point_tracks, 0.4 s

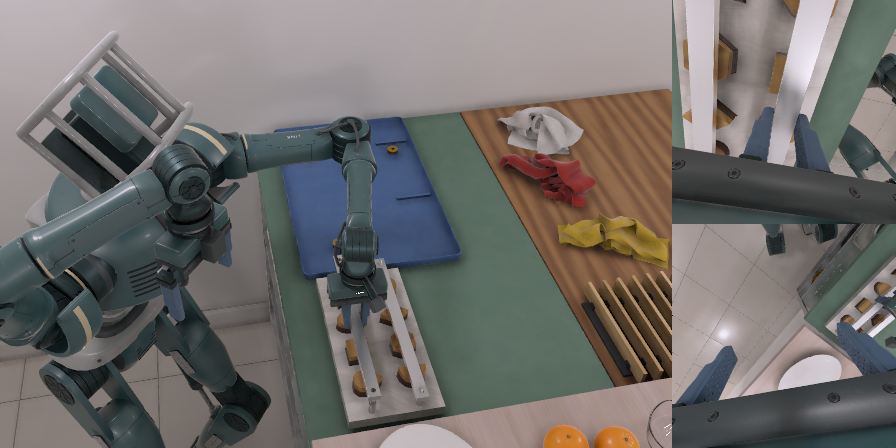R -199 89 1075, -1 73 68, 47 -60 65, 110. L 39 194 1470, -1 74 67, -98 11 -15, 24. Base. Camera 1239, 0 -73 -68
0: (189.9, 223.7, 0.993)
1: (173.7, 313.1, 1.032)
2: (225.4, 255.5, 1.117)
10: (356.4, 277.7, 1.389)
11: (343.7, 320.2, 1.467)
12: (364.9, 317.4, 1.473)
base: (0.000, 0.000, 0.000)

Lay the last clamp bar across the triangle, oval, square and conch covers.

0: (189.7, 223.6, 0.993)
1: (173.5, 313.1, 1.032)
2: (225.2, 255.5, 1.117)
10: (356.4, 280.4, 1.395)
11: (346.4, 322.2, 1.473)
12: (362.2, 320.0, 1.478)
